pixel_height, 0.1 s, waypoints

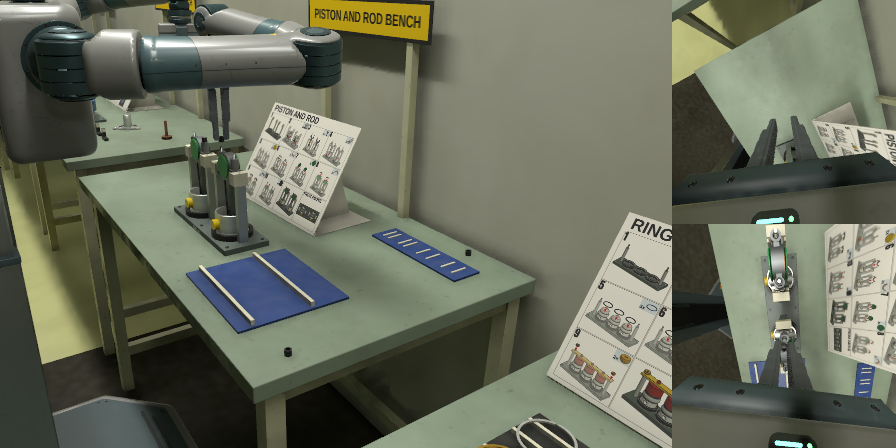R -272 339 1380, 0 100 0, 94 0 35, 12. L -451 277 1798, 0 100 -1, 96 0 30, 26. Base. Camera 604, 0 38 92, 100 -1 0

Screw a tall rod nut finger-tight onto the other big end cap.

R220137256500501500488 L185080327500500500500 B501499500
